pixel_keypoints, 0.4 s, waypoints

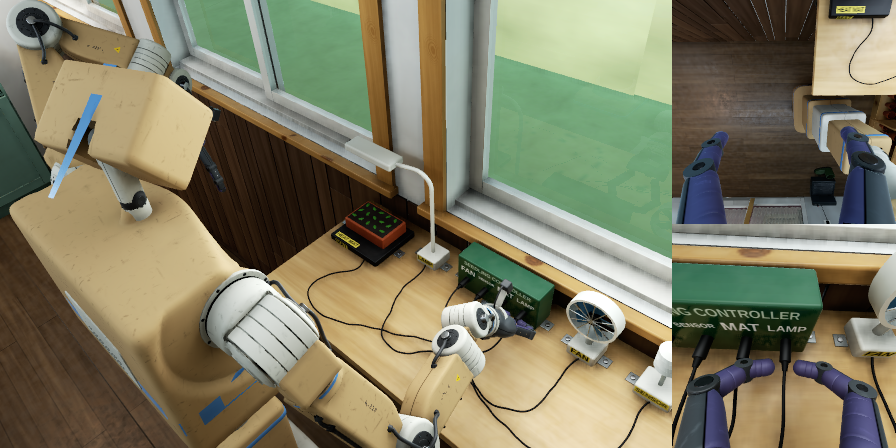R 382 203 1231, 63 11 77, 67 42 -61, 18, tips 0 -18 130, 0 17 131. L -310 -115 1342, 13 74 66, 70 41 -59, 126, tips 0 75 146, 0 -74 147. Base. Camera 1058, -13 -74 -66

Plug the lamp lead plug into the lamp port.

R653646507670638504684650508t500500500i500500500 L351360499384442499350408499 B500501500
